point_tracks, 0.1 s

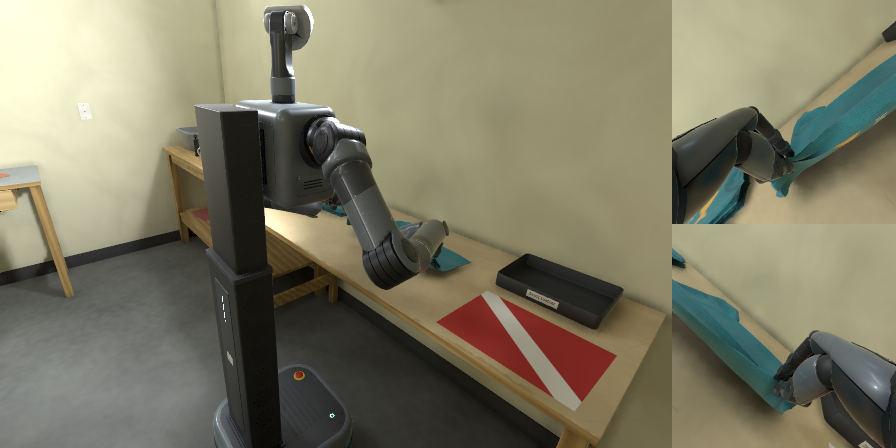R 315 98 1202, 24 70 67, 57 -66 49, 0, tips 16 36 124, 24 49 125, 6 50 126, -13 48 121. L 80 -31 1484, 34 74 58, -77 57 -29, 0, tips 14 -35 124, 24 -51 125, 6 -51 127, -13 -48 121. Base. Camera 1448, 2 -92 -40
0: (424.6, 227.3, 1.121)
1: (425.7, 253.6, 1.197)
2: (428.2, 249.5, 1.207)
3: (0.016, 0.036, 0.124)
4: (0.024, 0.049, 0.125)
5: (0.006, 0.050, 0.126)
6: (-0.013, 0.048, 0.121)
10: (344.8, 193.1, 1.415)
11: (352.2, 216.9, 1.481)
12: (355.7, 214.3, 1.487)
13: (0.014, -0.035, 0.124)
14: (0.024, -0.051, 0.125)
15: (0.006, -0.051, 0.127)
16: (-0.013, -0.048, 0.121)
base: (0.000, 0.000, 0.000)

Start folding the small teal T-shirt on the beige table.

0: (419.7, 234.0, 1.118)
1: (421.0, 260.0, 1.193)
2: (423.6, 255.9, 1.203)
3: (0.022, 0.074, 0.105)
4: (0.022, 0.027, 0.113)
5: (0.006, 0.038, 0.119)
10: (340.7, 198.4, 1.412)
11: (348.2, 222.1, 1.478)
12: (351.8, 219.4, 1.483)
13: (0.022, -0.074, 0.105)
14: (0.022, -0.027, 0.113)
15: (0.006, -0.036, 0.118)
16: (-0.012, -0.048, 0.121)
